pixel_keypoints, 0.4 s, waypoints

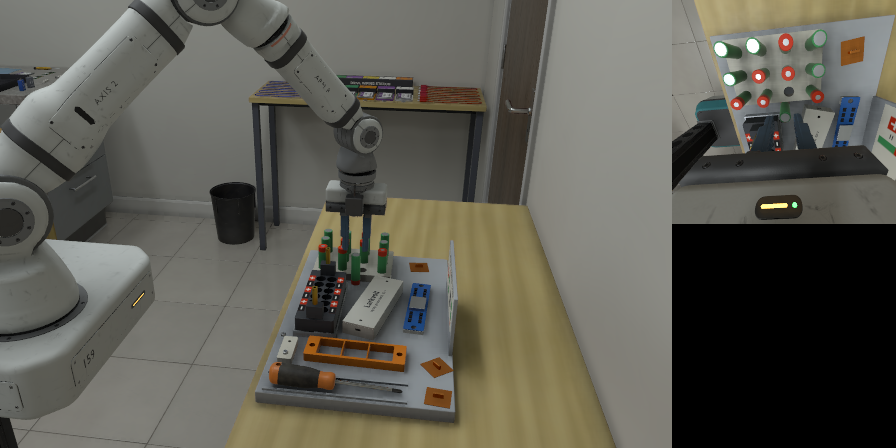R 38 38 1168, -1 91 42, 99 7 -13, 28. Base. Camera 1440, 0 -91 -42

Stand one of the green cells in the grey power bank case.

R521454506507537505531540505 B500500500
